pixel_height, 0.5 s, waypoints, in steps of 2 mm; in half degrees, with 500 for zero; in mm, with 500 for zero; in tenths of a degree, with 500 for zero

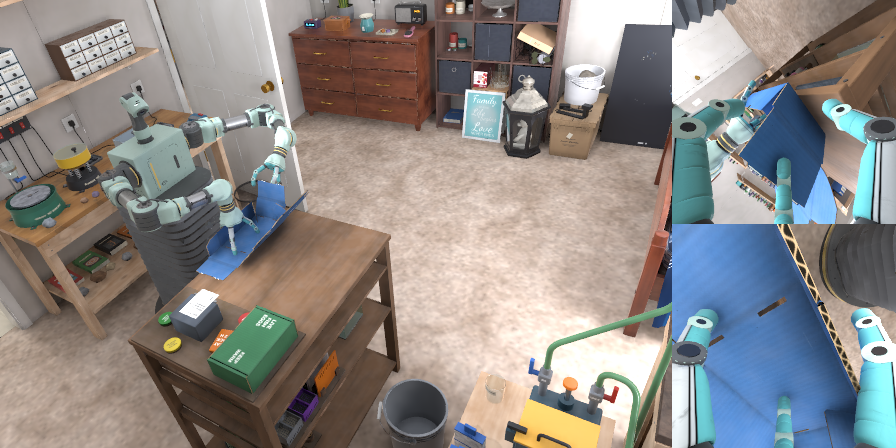R -557 1200 1568, 2 100 -1, 1 1 100, 142, tips 0 -82 147, 72 42 146, -71 41 147. L -455 1125 1812, -42 57 -71, 38 82 43, 92, tips 0 54 147, 47 -27 147, -46 -27 146. Base. Camera 2053, -8 60 80, 99 13 0

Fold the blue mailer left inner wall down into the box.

R238239423502500503491t500505502i496498501m504500501 L266190476515495506502t500500500i500500500m498498501 B500500500
